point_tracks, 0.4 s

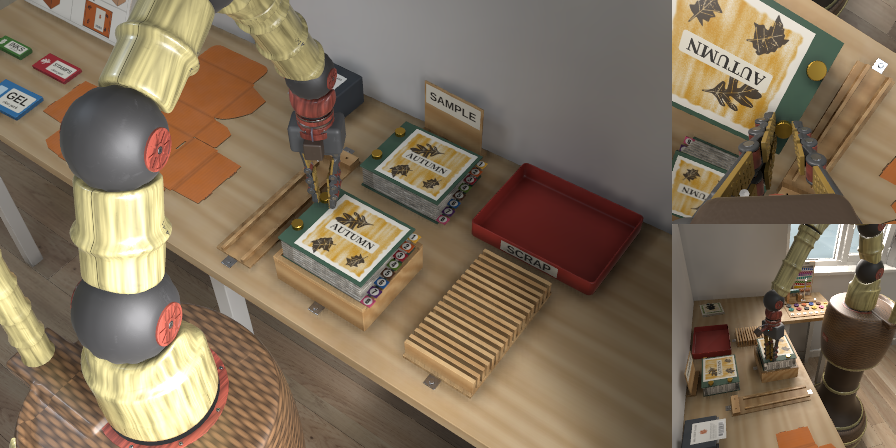R -21 -58 1597, 7 66 75, -98 -7 16, 20. Base. Camera 2075, -8 -66 -75
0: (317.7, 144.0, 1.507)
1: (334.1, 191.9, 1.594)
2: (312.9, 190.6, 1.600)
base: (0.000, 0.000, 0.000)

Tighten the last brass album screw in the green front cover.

0: (317.5, 143.4, 1.506)
1: (336.7, 191.6, 1.592)
2: (310.1, 190.0, 1.600)
